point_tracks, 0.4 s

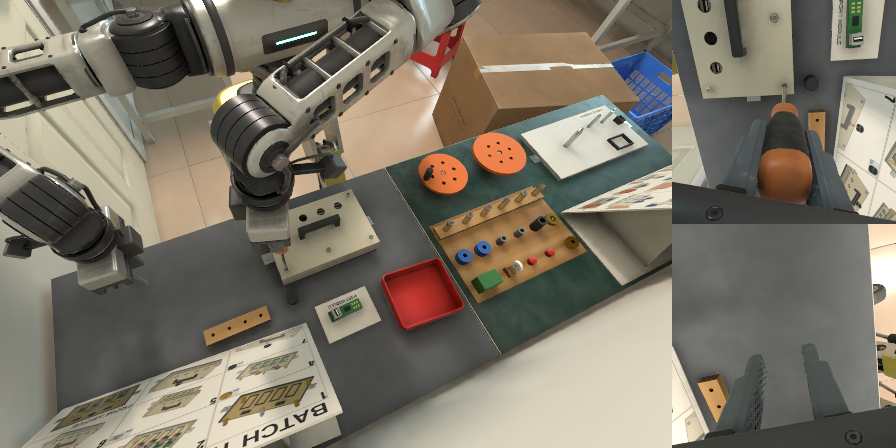R -333 81 551, -4 47 88, -40 -82 42, 30. L -90 16 497, -6 47 88, 13 88 -46, 29. Base. Camera 1451, 5 -48 -88
0: (92.6, 241.3, 0.446)
1: (138.1, 285.1, 0.541)
2: (133.7, 258.8, 0.562)
10: (265.0, 188.5, 0.391)
11: (276.1, 248.2, 0.485)
12: (274.7, 219.2, 0.508)
base: (0.000, 0.000, 0.000)

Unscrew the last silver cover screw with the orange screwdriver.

0: (92.6, 241.6, 0.446)
1: (138.1, 285.4, 0.541)
2: (133.7, 259.1, 0.562)
10: (264.1, 185.8, 0.388)
11: (273.7, 238.5, 0.488)
12: (276.1, 225.8, 0.498)
